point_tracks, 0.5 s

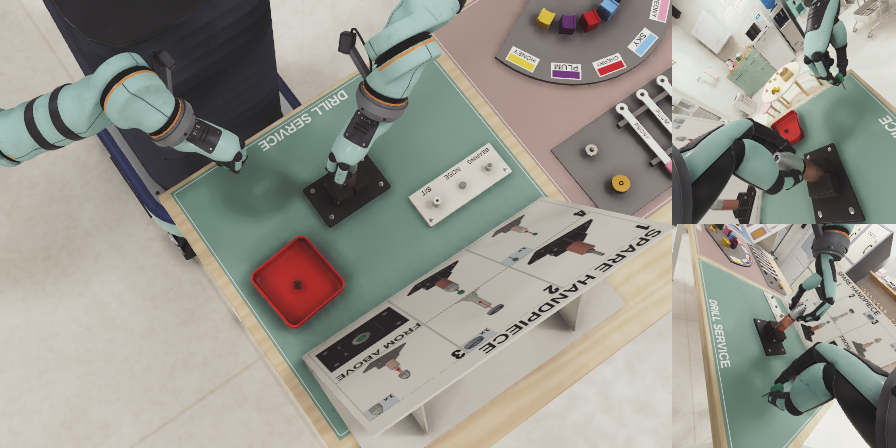R -149 -85 1237, 4 31 95, 93 33 -15, 2, tips 11 28 104, 14 48 105, 6 38 53. L 17 -82 1206, -1 30 96, 52 -82 26, 17, tips 13 -24 104, 21 -53 105, 5 -53 105. Base. Camera 1234, 1 -30 -95
0: (212.3, 125.5, 1.123)
1: (219.7, 159.1, 1.239)
2: (234.4, 164.3, 1.235)
3: (0.011, 0.028, 0.104)
4: (0.014, 0.048, 0.105)
5: (0.006, 0.038, 0.053)
10: (349.8, 126.8, 1.091)
11: (354.7, 151.3, 1.210)
12: (340.7, 173.2, 1.201)
13: (0.013, -0.024, 0.104)
14: (0.021, -0.053, 0.105)
15: (0.005, -0.053, 0.105)
base: (0.000, 0.000, 0.000)

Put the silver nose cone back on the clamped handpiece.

0: (211.9, 125.6, 1.123)
1: (220.1, 159.4, 1.238)
2: (233.3, 164.0, 1.235)
3: (0.013, 0.037, 0.102)
4: (0.015, 0.041, 0.103)
10: (349.4, 126.5, 1.092)
11: (355.1, 162.3, 1.206)
12: (338.9, 162.0, 1.206)
13: (0.015, -0.041, 0.099)
14: (0.019, -0.043, 0.102)
15: (0.005, -0.045, 0.102)
